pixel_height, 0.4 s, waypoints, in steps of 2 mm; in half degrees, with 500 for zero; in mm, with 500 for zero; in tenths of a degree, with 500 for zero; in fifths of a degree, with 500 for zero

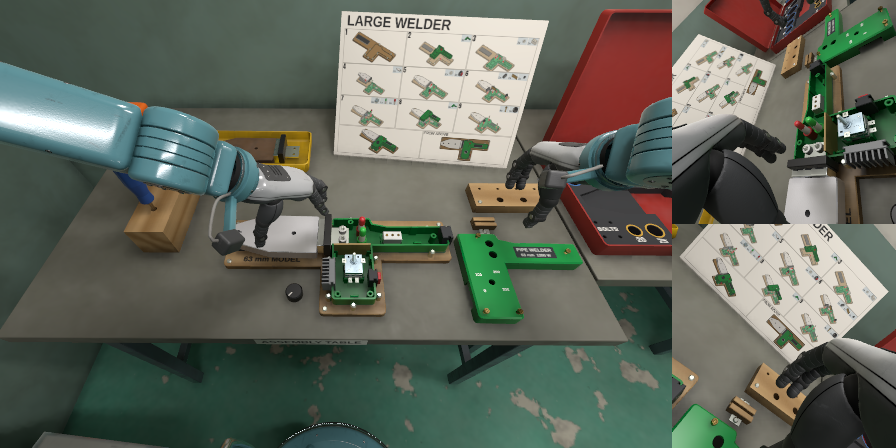R 300 363 317, 0 100 0, 10 0 99, 64, tips 15 7 124, 24 86 126, 6 87 126. L -70 386 289, -5 100 6, -80 0 -60, 96, tips 15 11 123, 23 -105 125, 6 -104 125. Base. Head 6 53. Camera 1266, 0 80 60, 100 0 0

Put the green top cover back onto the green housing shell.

R532206446500499500504t500498500i500502500m500502500 L309225438499503500500t500498501i500501500m500500500 B500500500 E501500
